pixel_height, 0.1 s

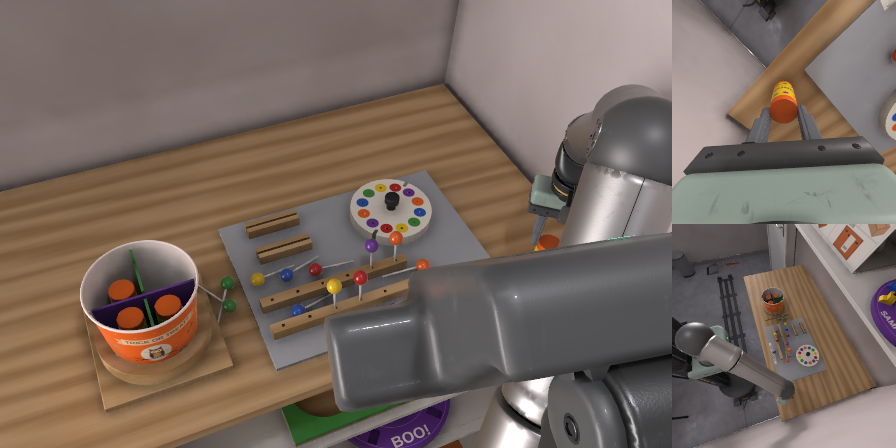R 390 849 749, 0 100 0, -96 0 27, 38. Camera 944, 2 74 67, 100 -3 0

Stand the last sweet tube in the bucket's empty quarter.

R550237099500500500495
